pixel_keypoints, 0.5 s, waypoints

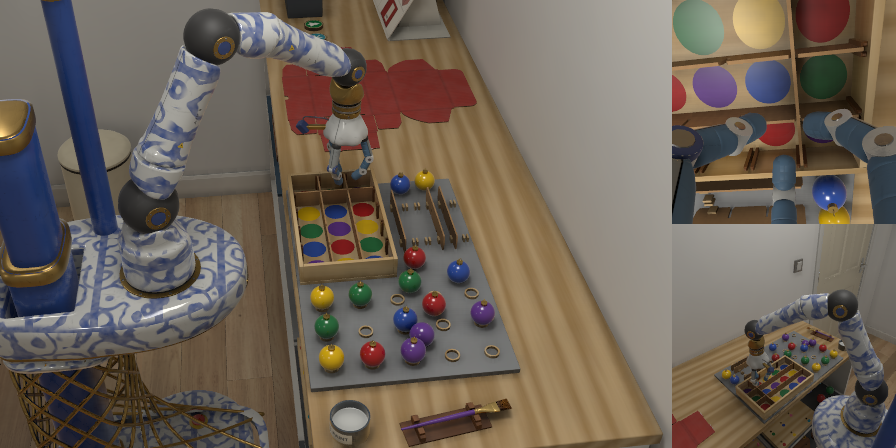R 18 -109 1861, -2 80 60, 49 -51 71, 31, tips 0 -23 146, 21 12 147, -20 12 146. Base. Camera 1191, 0 -78 -63

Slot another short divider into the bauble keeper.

R553352500534426505553421495t500500500i500500500m501500500 B500500500
